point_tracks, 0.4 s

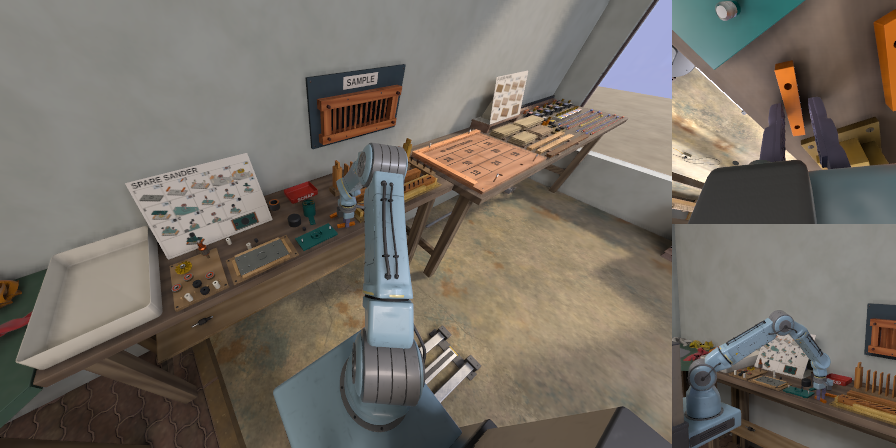R 47 0 977, 0 72 70, -26 -68 69, 23. Base. Camera 688, 0 -72 -70
0: (346.9, 201.4, 0.893)
1: (347.3, 226.3, 0.962)
2: (344.4, 219.7, 0.992)
base: (0.000, 0.000, 0.000)

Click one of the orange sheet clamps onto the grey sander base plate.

0: (346.6, 202.3, 0.898)
1: (346.2, 225.1, 0.976)
2: (344.9, 222.0, 0.990)
